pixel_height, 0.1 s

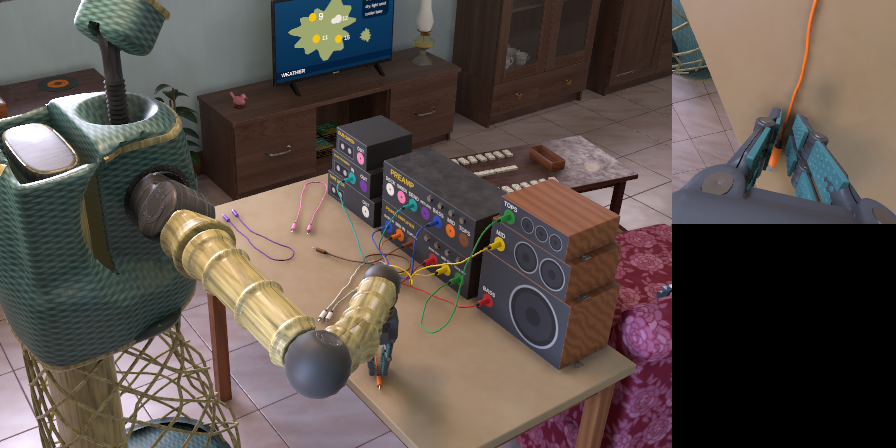R 113 1324 1549, -1 100 -1, 100 1 4, 18. Base. Camera 1350, 1 52 86, 100 -1 0

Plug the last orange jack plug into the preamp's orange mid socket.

R377365019500500500500 B500500500
